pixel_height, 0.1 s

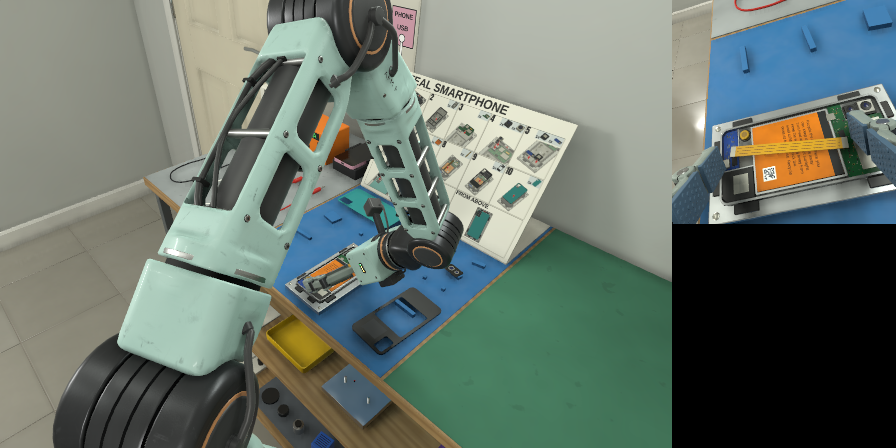R -3 613 671, -53 68 51, 71 2 70, 115. Base. Camera 647, 0 60 80, 100 0 0

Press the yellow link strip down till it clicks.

R333269034500500500509 B500500500
